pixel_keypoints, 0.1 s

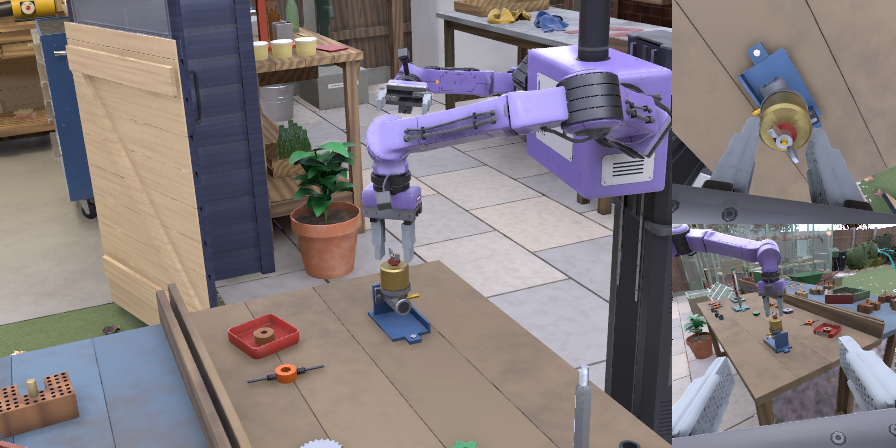R 153 -274 2022, -18 43 -88, -98 -11 15, 94. L 104 51 1564, 6 93 36, -92 -8 37, 43. Camera 1543, -6 -93 -36

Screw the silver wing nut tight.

L554447500550541495562542505
